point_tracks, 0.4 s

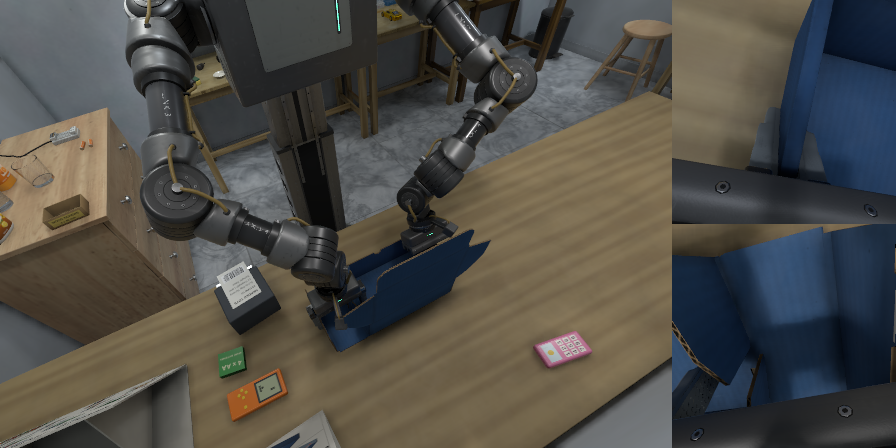R 13 216 794, 16 62 77, -88 44 -17, 110. L 250 110 848, 30 87 40, -89 40 -21, 9. Base. Camera 762, -11 -64 -76
0: (331.8, 288.3, 0.702)
1: (363.2, 298.6, 0.805)
2: (316.5, 324.1, 0.784)
10: (422.1, 225.6, 0.799)
11: (426.1, 267.6, 0.845)
12: (435.3, 262.8, 0.851)
base: (0.000, 0.000, 0.000)

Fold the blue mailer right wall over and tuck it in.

0: (333.7, 289.5, 0.706)
1: (364.6, 299.6, 0.809)
2: (318.2, 325.0, 0.787)
10: (421.9, 228.5, 0.810)
11: (426.9, 270.3, 0.852)
12: (435.8, 265.6, 0.858)
base: (0.000, 0.000, 0.001)
